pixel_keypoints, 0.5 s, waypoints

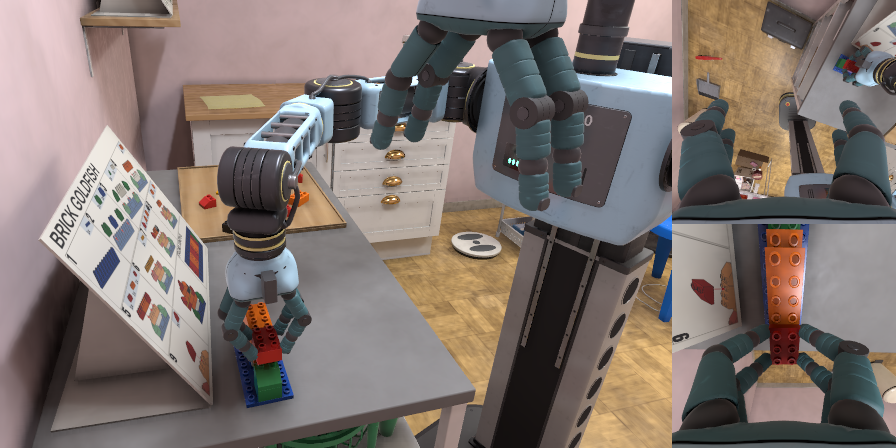R -91 147 634, -2 89 46, 94 -13 30, 25, tips 19 -20 130, 19 21 131, -19 21 131, -19 -20 131. L 90 -50 343, -4 89 45, -61 -38 70, 112, tips 19 66 131, 19 -66 131, -19 -66 131, -19 66 131. Base. Camera 511, 4 -89 -45

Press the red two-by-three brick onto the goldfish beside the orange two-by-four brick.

R425556506418678509441671502t500518493i500469485m500469484r500529486 L661119500562357500715436500 B500500500
